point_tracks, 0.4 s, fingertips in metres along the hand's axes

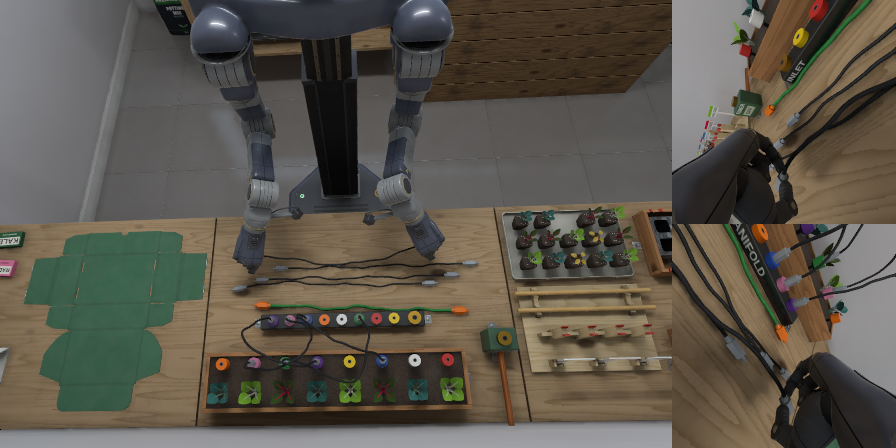R -247 96 1155, -42 29 86, 3 95 -30, 3, tips 17 34 106, 18 59 108, 6 45 63, -10 43 55, -22 42 51. L 261 53 1142, 46 13 88, -31 -90 30, 3, tips 18 -34 106, 19 -58 108, 7 -45 63, -10 -43 56, -22 -42 51. Base. Camera 1143, -5 -37 -93
0: (258.1, 246.8, 1.052)
1: (247.4, 253.0, 1.159)
2: (247.2, 261.0, 1.152)
3 thumb: (0.017, 0.034, 0.106)
4 index: (0.018, 0.059, 0.108)
5 middle: (0.006, 0.045, 0.063)
6 ring: (-0.010, 0.043, 0.055)
7 little: (-0.022, 0.042, 0.051)
10: (416.1, 237.9, 1.037)
11: (427.0, 238.4, 1.146)
12: (430.2, 246.0, 1.139)
13 thumb: (0.018, -0.034, 0.106)
14 index: (0.019, -0.058, 0.108)
15 middle: (0.007, -0.045, 0.063)
16 ring: (-0.010, -0.043, 0.056)
17 little: (-0.022, -0.042, 0.051)
base: (0.000, 0.000, 0.000)

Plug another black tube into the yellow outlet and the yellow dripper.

0: (254.6, 245.7, 1.040)
1: (248.1, 252.8, 1.150)
2: (247.9, 259.8, 1.144)
3 thumb: (0.017, 0.040, 0.103)
4 index: (0.019, 0.053, 0.104)
5 middle: (0.006, 0.044, 0.063)
6 ring: (-0.010, 0.042, 0.056)
7 little: (-0.021, 0.041, 0.051)
10: (419.3, 236.1, 1.026)
11: (426.6, 238.6, 1.138)
12: (429.4, 245.2, 1.132)
13 thumb: (0.018, -0.038, 0.104)
14 index: (0.019, -0.054, 0.106)
15 middle: (0.007, -0.044, 0.063)
17 little: (-0.021, -0.041, 0.051)
